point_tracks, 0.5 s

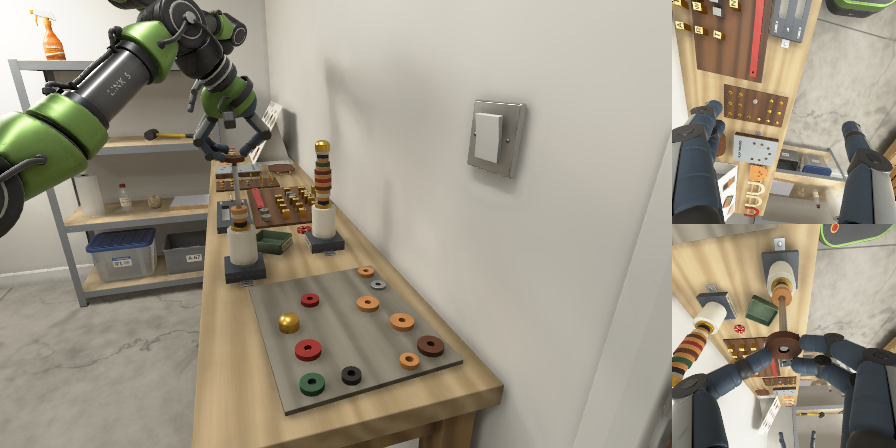R -193 -127 712, -11 73 67, -95 12 -29, 21, tips 0 -20 129, 12 23 132, -12 14 128. L -386 -375 1205, 0 93 36, -92 15 -37, 126, tips 0 75 145, 12 -74 147, -12 -74 147. Base. Camera 383, 0 -93 -36
0: (227.8, 94.8, 0.631)
1: (243.9, 155.1, 0.718)
2: (221.4, 156.6, 0.706)
3: (0.000, -0.020, 0.129)
4: (0.012, 0.023, 0.132)
5: (-0.012, 0.014, 0.128)
10: (209.8, 65.4, 1.162)
11: (190.2, 106.7, 1.178)
12: (237.5, 105.4, 1.232)
13: (0.000, 0.075, 0.145)
14: (0.012, -0.074, 0.147)
15: (-0.012, -0.074, 0.147)
base: (0.000, 0.000, 0.000)

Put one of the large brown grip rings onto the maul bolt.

0: (232.9, 143.2, 0.657)
1: (243.3, 194.9, 0.743)
2: (229.6, 196.2, 0.736)
3: (0.000, -0.013, 0.125)
4: (0.012, 0.012, 0.127)
10: (209.7, 65.4, 1.162)
11: (190.2, 106.7, 1.178)
12: (237.5, 105.3, 1.232)
